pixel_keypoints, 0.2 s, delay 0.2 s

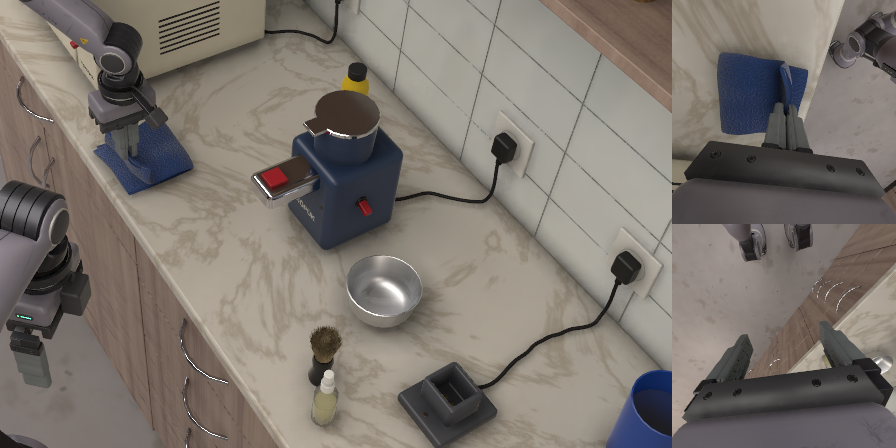R -316 128 1155, -9 65 76, 19 -74 65, 94. L -343 -125 1679, -10 65 76, -83 37 -42, 6. Camera 1277, 9 -65 -76

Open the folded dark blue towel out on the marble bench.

R206571500 L289299499288384500299377498
